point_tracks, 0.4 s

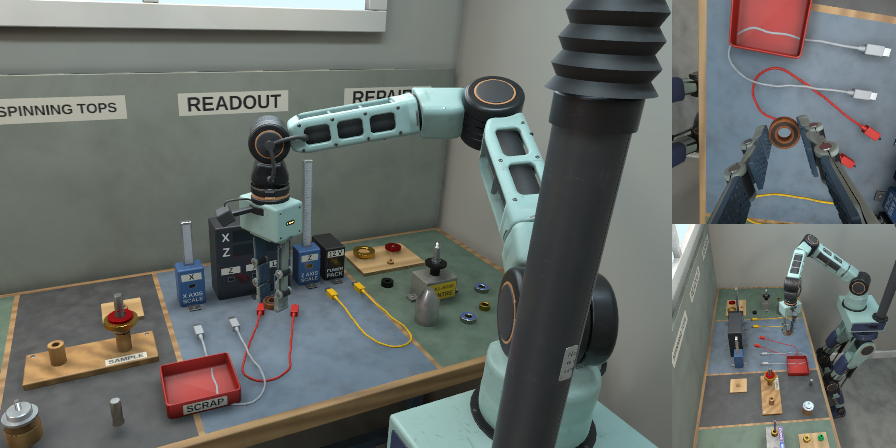R -114 125 955, -3 92 38, -74 -28 61, 34. Base. Camera 621, 3 -92 -38
0: (270.0, 231.5, 0.910)
1: (281.3, 298.9, 0.939)
2: (261.3, 288.2, 0.972)
base: (0.000, 0.000, 0.000)

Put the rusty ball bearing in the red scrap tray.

0: (216.5, 250.3, 0.857)
1: (225.5, 321.0, 0.886)
2: (214.1, 309.3, 0.918)
